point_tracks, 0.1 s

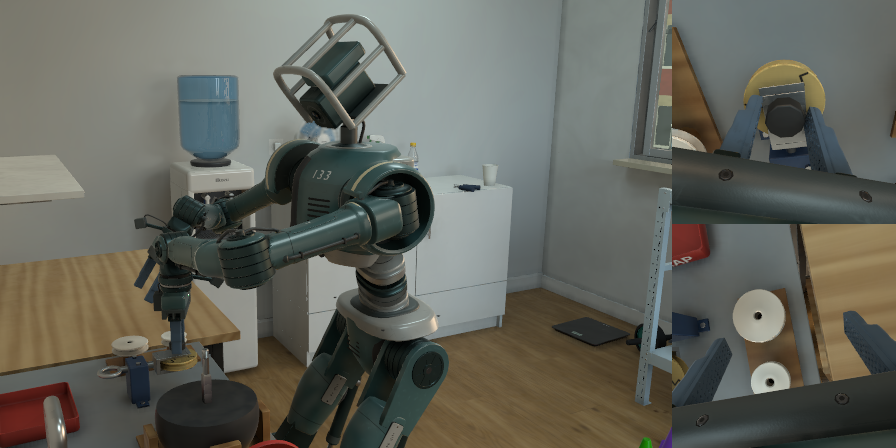R -443 152 1597, -49 87 -4, -46 -21 87, 104. L -331 251 1446, -1 98 21, 10 21 -97, 40. Base. Camera 679, 1 -97 -23
0: (169.8, 243.5, 1.603)
1: (150.1, 296.8, 1.544)
2: (138.6, 281.1, 1.651)
10: (175.1, 287.8, 1.420)
11: (175.5, 348.1, 1.416)
12: (178.9, 337.2, 1.475)
base: (0.000, 0.000, 0.000)

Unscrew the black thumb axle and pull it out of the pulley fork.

10: (175.1, 287.7, 1.421)
11: (168.7, 347.5, 1.418)
12: (185.3, 337.6, 1.473)
